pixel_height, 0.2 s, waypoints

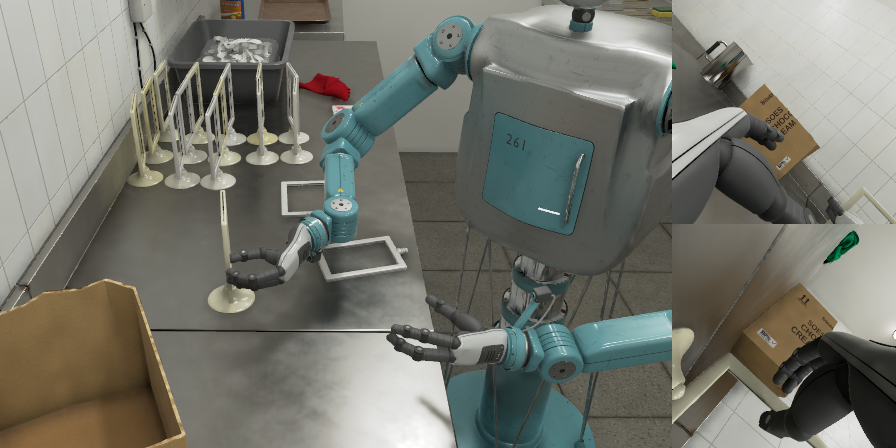R -166 657 922, -99 2 -11, 11 5 -99, 32, tips 15 23 125, 23 70 125, 7 70 125. L 129 637 769, -82 -11 56, 54 14 83, 96, tips 15 12 123, 21 -106 124, 4 -106 126. Camera 767, 1 52 85, 100 -1 0

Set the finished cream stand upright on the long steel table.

R249263116500500500501t500500500i500500500m500500500 L415316131t500499501i500500500m500500500
